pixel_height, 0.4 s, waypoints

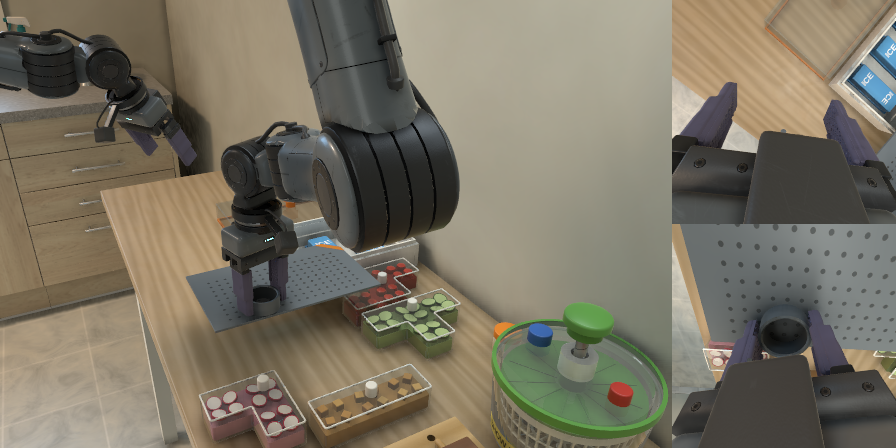R -109 473 701, -1 100 -1, 73 1 68, 50. L -315 350 1008, 27 87 42, 84 0 -54, 94. Base. Camera 575, 0 45 90, 100 0 0

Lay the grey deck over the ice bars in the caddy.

R302248107500500499490 L167150225 B500500500
